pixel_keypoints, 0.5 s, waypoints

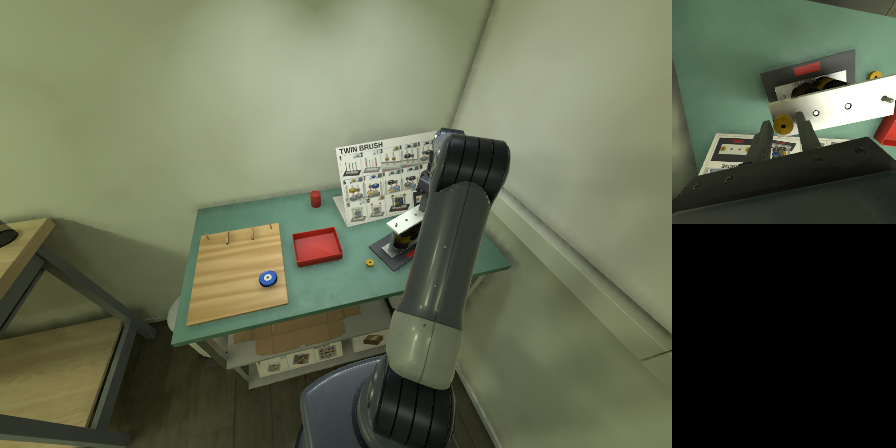R 301 -63 838, 0 70 72, -78 45 -44, 34. Base. Head -16 46. Camera 1543, 0 -69 -72

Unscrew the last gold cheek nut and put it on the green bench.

R599425500593468492585472507 E499500
